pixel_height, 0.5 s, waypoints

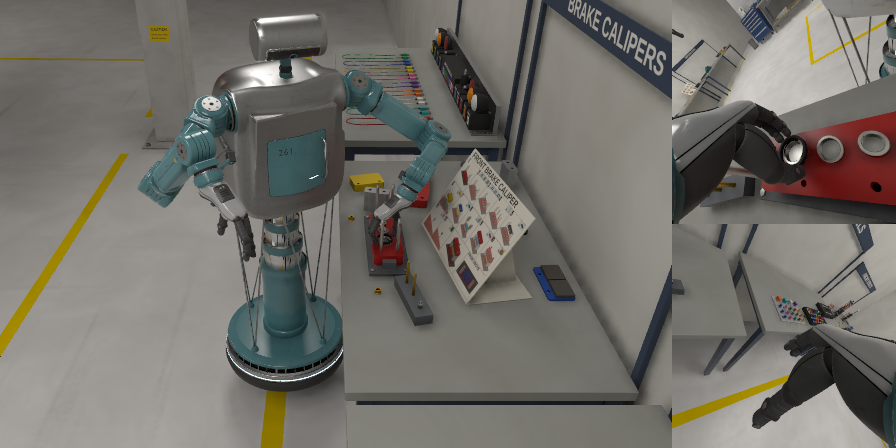R -214 757 1135, 0 100 0, 65 0 -76, 96, tips 15 -12 123, 21 106 124, 4 106 125. L 157 1003 1544, 1 100 2, 86 -2 51, 48, tips 15 -14 124, 24 -78 126, 7 -77 125. Base. Camera 1074, 1 53 85, 100 -1 0

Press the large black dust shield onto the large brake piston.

R234241317t500500500 L384232081498500501501t500500500i500498500m500499500 B500500500
